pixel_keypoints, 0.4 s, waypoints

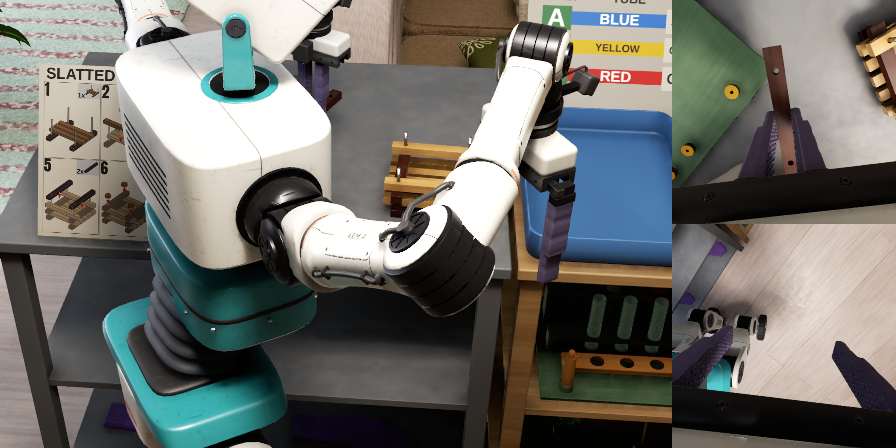R 220 19 1378, 0 80 60, 45 54 -71, 128. L -41 -211 2078, -1 80 61, 85 32 -41, 19. Base. Camera 2033, 0 -80 -60

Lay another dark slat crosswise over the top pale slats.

R687401500645474500712573500 L552272475555360479544357473 B500500500
